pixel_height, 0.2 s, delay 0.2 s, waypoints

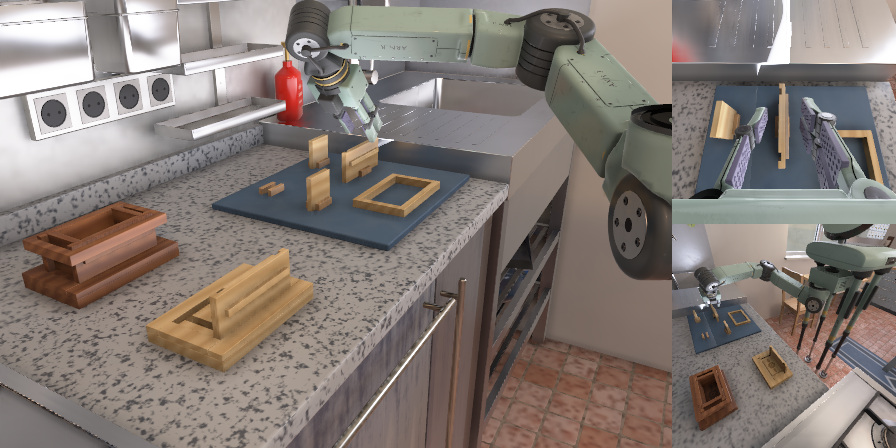R 42 266 1069, 34 75 57, 86 0 -51, 43. Base. Camera 375, -1 40 92, 100 1 0

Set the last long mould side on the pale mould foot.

R359139082500499501500 B500500500
